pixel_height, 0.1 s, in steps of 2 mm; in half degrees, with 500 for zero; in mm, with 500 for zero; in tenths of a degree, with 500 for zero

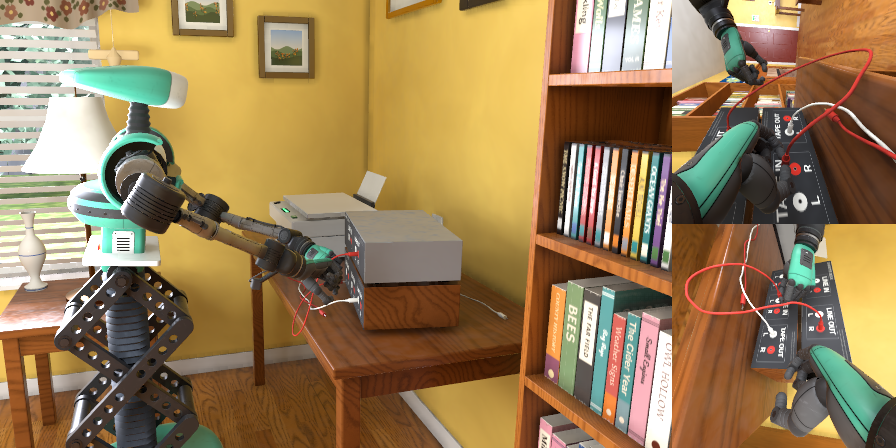R 3 501 1392, 69 71 -11, 29 -13 95, 10, tips 18 29 107, 17 66 107, 7 43 74, -10 40 66, -21 39 60. L 18 539 1633, 78 62 -4, -13 21 97, 1, tips 18 -34 107, 19 -56 108, 6 -45 63, -10 -42 56, -22 -42 51. Base. Camera 1380, 0 22 98, 100 0 0

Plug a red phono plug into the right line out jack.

R335300437500501500500t501499500i500500500m500500500l500500501 L343283419499501499499t501492496i501507496m500500500r500500500l501500500
